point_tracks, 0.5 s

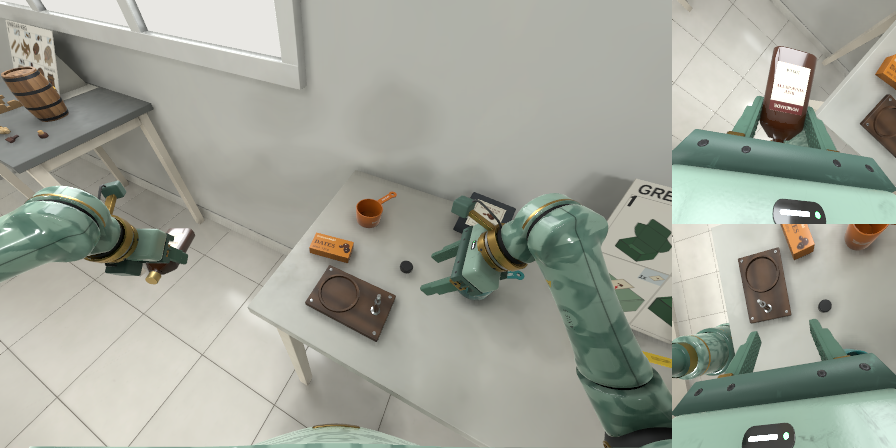R 184 90 508, -45 40 80, 46 -67 59, 69. L -331 66 526, 0 32 95, 100 0 0, 55. Base. Head 0 49. Camera 1476, 0 -66 -75
0: (491.6, 250.9, 0.411)
1: (427.2, 290.4, 0.482)
2: (439.0, 253.9, 0.534)
10: (117.1, 241.7, 0.412)
11: (183.5, 257.2, 0.526)
12: (145.0, 257.1, 0.526)
base: (0.000, 0.000, 0.000)
head: (0.002, 0.850)

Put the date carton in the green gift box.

0: (492.6, 251.6, 0.410)
1: (427.8, 290.9, 0.480)
2: (439.5, 254.2, 0.532)
10: (116.7, 242.1, 0.410)
11: (180.7, 257.4, 0.524)
12: (147.2, 257.3, 0.524)
base: (0.039, 0.081, 0.145)
